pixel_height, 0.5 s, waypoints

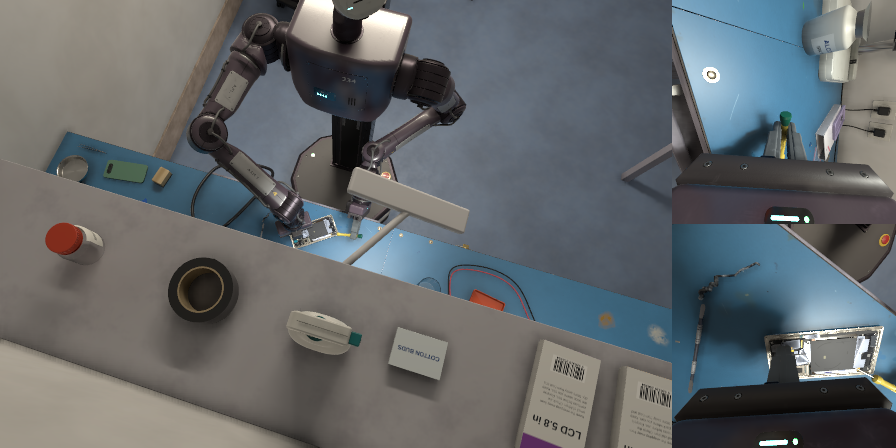R -133 1439 396, 0 100 0, 94 0 33, 0. L 65 1424 383, -18 61 -77, -33 -78 -54, 8. Base. Camera 1459, 0 96 28, 100 0 0

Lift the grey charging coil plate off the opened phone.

R295232019500500500500 L353236036500513503492 B500500500
